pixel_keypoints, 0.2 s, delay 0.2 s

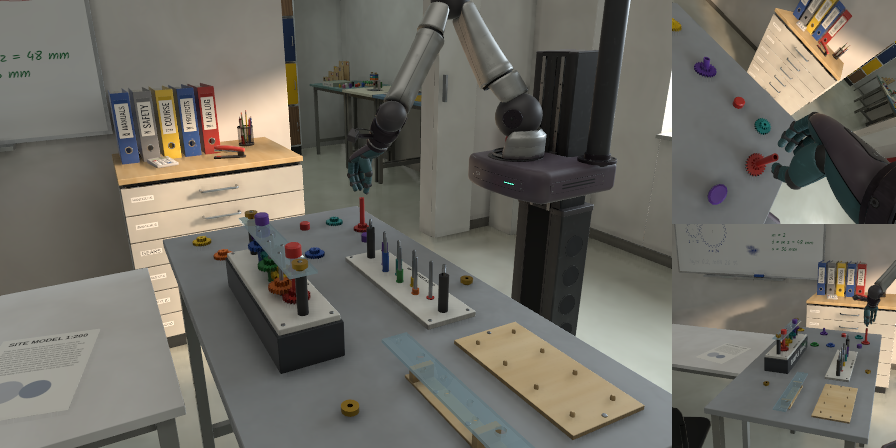R 71 -101 1480, 4 94 33, -57 -25 78, 25, tips 15 27 124, 21 67 125, 4 67 125, -13 68 122, -27 69 109. Base. Camera 532, -4 -94 -34

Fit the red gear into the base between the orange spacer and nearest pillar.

R523403510530467508518460512t500500500i500500501m500499500r500500500 B500500500
